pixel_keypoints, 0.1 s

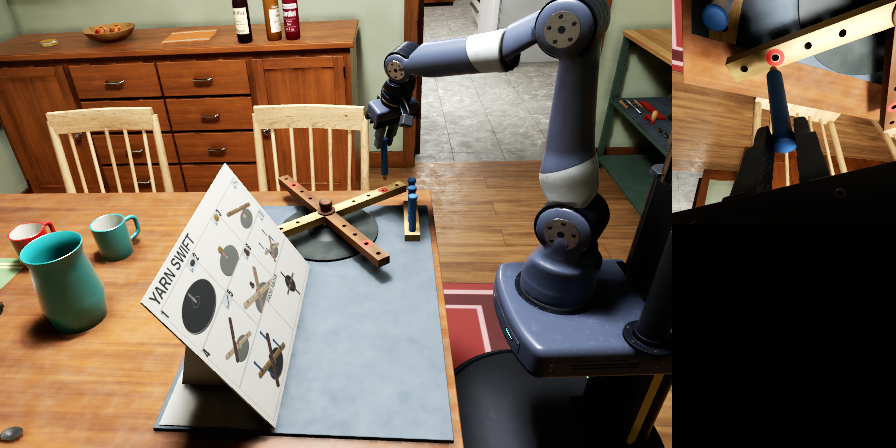R 115 -201 1259, -13 61 78, -87 31 -39, 20. Base. Camera 721, -6 -84 -54

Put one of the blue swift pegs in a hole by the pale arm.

R555319502550374501538380503 B500500500
